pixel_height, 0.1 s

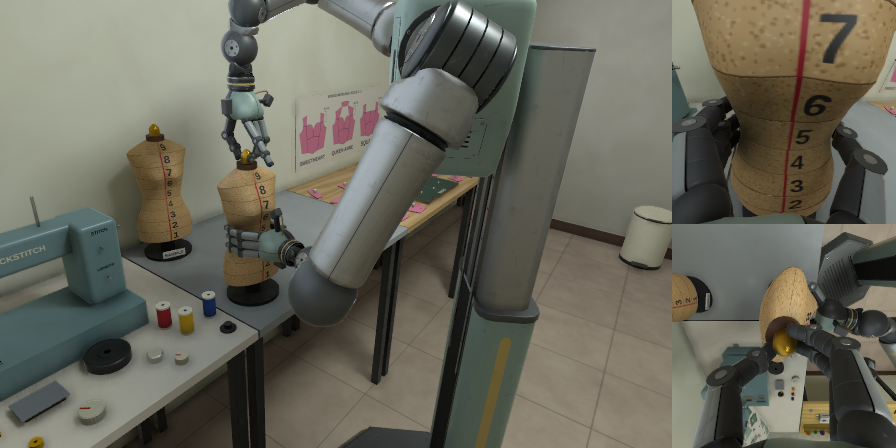R -201 293 1022, 0 100 0, 86 -1 -51, 18, tips 0 -17 143, 23 12 143, 0 19 146, -23 94 136. L -190 488 1019, -69 4 72, 72 0 69, 100, tips 0 62 145, 23 -60 147, 0 -55 148, -23 -60 147. Base. Camera 674, 2 41 91, 100 -5 0

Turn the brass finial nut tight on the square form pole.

R243153382501522500485t500518492i500490497m500480493r500493504 L250230186500500500485t500466500i500520501m500514500r500519501 B500500500
